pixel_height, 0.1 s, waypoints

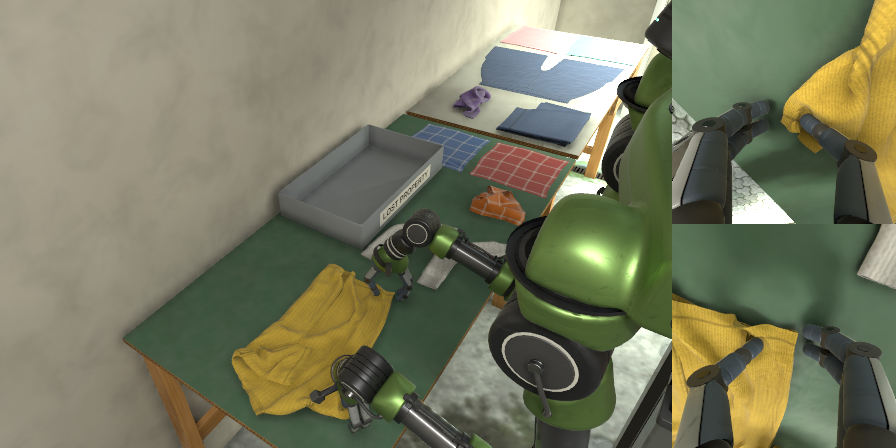R 95 986 945, -1 100 0, 99 1 -17, 43, tips 0 -32 146, 12 28 146, -12 28 146. L -10 985 603, 0 100 0, -40 0 92, 34, tips 0 27 145, 12 -24 147, -12 -24 146. Base. Camera 1004, -3 62 78, 100 4 0

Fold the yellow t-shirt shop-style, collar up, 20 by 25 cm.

R388292018500499499499t500500501i500500500m500500500 L350411019500500500499t500498500i500500500m500500500 B499500500
